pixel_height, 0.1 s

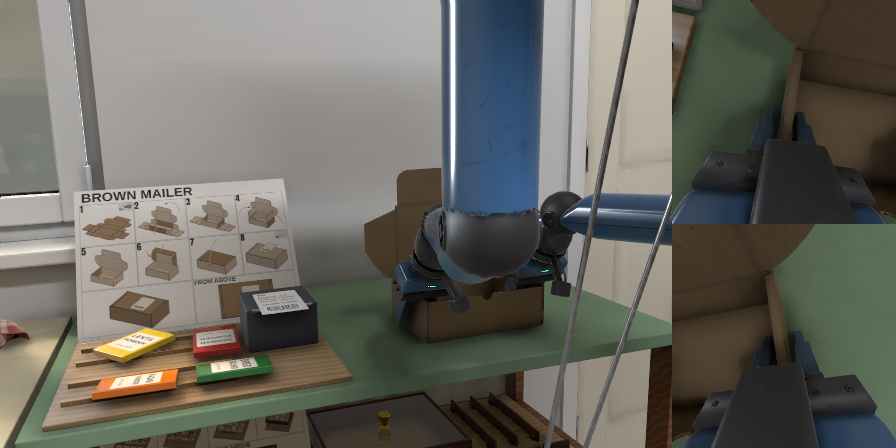R 337 345 1069, -17 82 54, 95 0 31, 30. L 122 345 1000, -20 82 54, 95 3 31, 30. Base. Camera 376, -1 17 99, 100 4 0

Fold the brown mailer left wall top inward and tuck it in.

R515297031500500500500 L409312032500500500500 B500500500
